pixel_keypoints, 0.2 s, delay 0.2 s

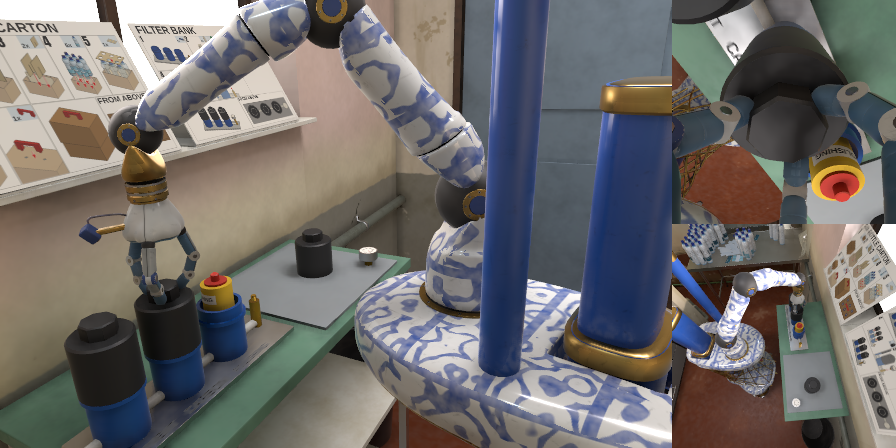R -276 103 799, 5 94 33, -6 -33 94, 43, tips 0 -29 146, 31 10 147, -18 21 145. Base. Camera 541, -5 -94 -32

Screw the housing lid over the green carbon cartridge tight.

R316488500325604509332583491t500516494i473493490m511479491 B500500500
